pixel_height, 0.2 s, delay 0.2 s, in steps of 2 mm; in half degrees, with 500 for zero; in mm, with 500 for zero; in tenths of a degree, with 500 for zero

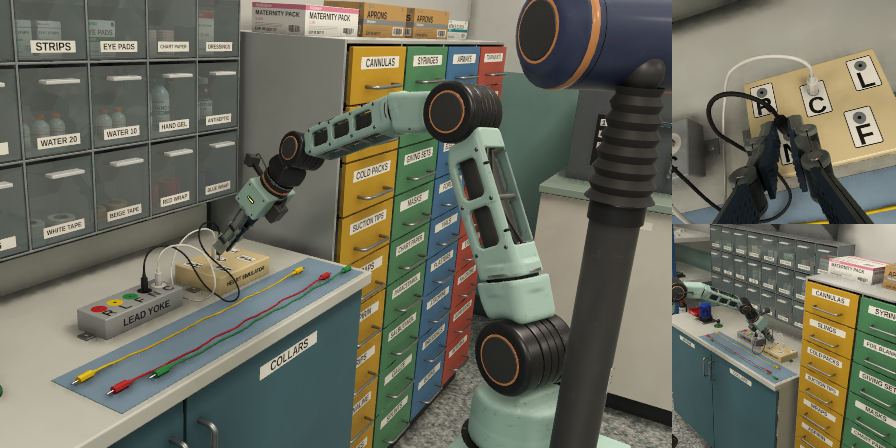R -201 452 1323, -55 78 31, 51 2 86, 11. Base. Camera 1431, 2 29 96, 100 -6 0

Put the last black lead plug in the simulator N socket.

R225247484500500500489 B500500500
